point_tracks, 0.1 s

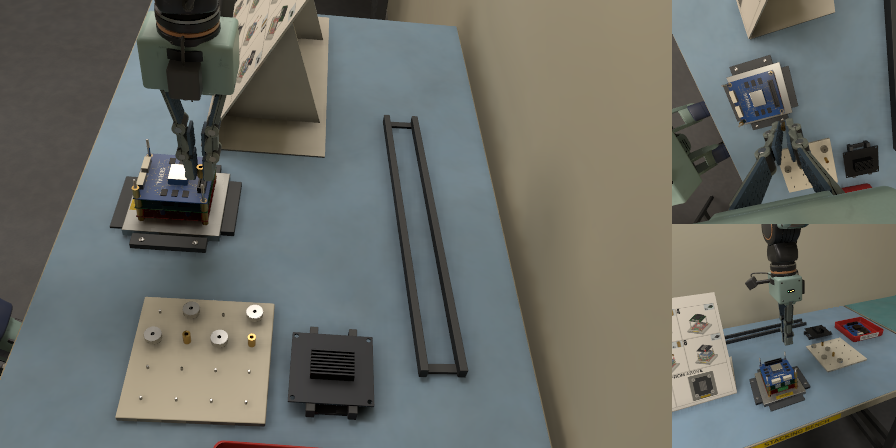R -166 -75 790, -9 68 73, 100 7 6, 8. Base. Camera 675, 9 -68 -73
0: (192.0, 78.0, 0.703)
1: (187.2, 160.3, 0.790)
2: (210.4, 162.0, 0.791)
base: (0.000, 0.000, 0.000)

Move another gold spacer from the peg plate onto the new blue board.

0: (191.4, 75.2, 0.708)
1: (189.9, 157.0, 0.795)
2: (206.3, 158.3, 0.797)
